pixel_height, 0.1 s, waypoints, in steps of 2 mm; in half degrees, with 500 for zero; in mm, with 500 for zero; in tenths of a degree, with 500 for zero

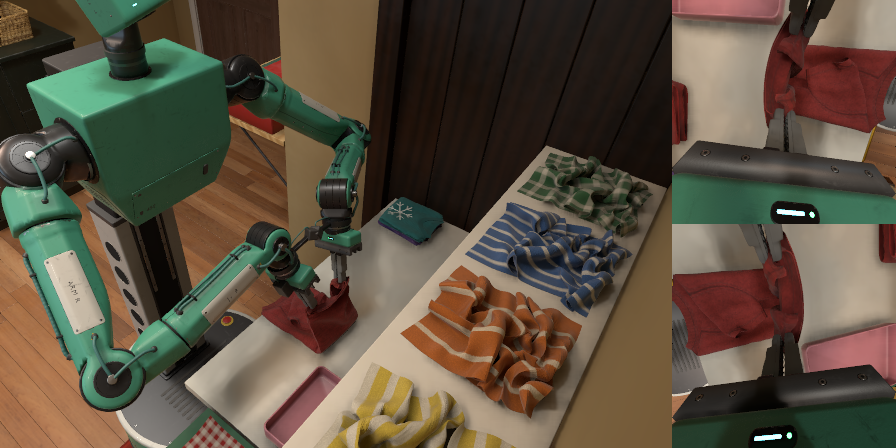R -37 881 740, 40 92 2, 75 -31 -59, 3. L 32 884 823, 8 92 -38, -74 31 59, 3. Base. Camera 1812, 2 66 75, 100 -3 0

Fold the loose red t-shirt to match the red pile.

R301299459497500496502 L331275457497500497502 B500500500
